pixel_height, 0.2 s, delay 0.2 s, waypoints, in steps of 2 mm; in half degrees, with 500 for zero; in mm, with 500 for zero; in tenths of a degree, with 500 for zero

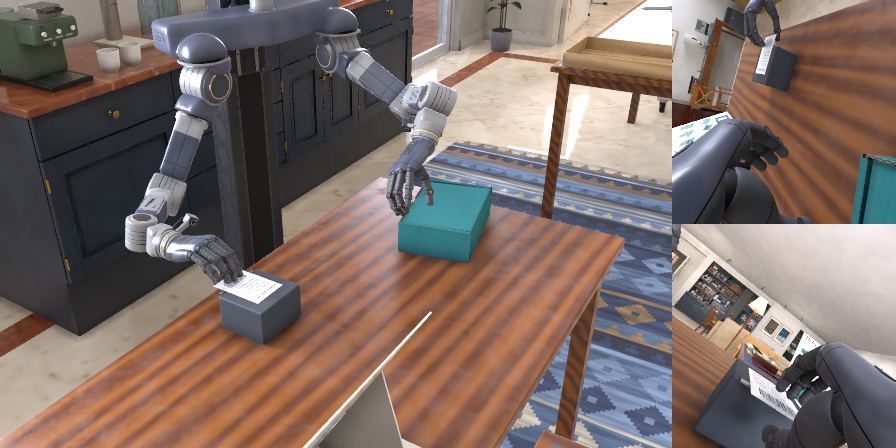R -232 759 1184, 64 65 -42, 53 -76 -36, 36, tips 15 21 125, 21 72 125, 4 72 125, -13 73 122, -28 75 109. L 152 688 1354, 23 91 -35, 86 -2 51, 65, tips 15 -7 125, 21 -87 125, 4 -87 125, -13 -87 122, -28 -89 109. Base. Camera 1596, -1 48 88, 100 3 0

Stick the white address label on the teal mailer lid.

R229278418500499500498t500502500i500499500m500498500r500498500l500498500 L413203454500500501499t500500500i500500500m500500501r500500500l500500500 B500500499
